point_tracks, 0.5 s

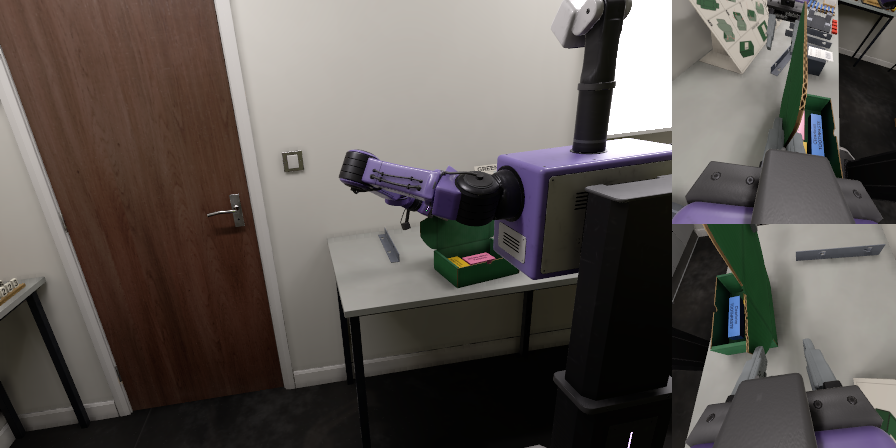R 619 -60 1480, -61 79 10, -26 -32 91, 53. L 382 -29 1387, 86 34 37, 27 31 -91, 7. Base. Camera 695, -10 -93 -35
0: (521.5, 181.5, 1.468)
1: (507.0, 209.9, 1.446)
2: (494.3, 204.4, 1.513)
10: (416.8, 202.5, 1.343)
11: (445.8, 215.9, 1.375)
12: (441.8, 213.6, 1.399)
base: (0.000, 0.000, 0.000)

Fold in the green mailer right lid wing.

0: (521.6, 185.6, 1.423)
1: (506.6, 214.9, 1.401)
2: (493.5, 209.0, 1.467)
10: (416.9, 202.4, 1.342)
11: (445.3, 215.6, 1.378)
12: (442.3, 213.9, 1.396)
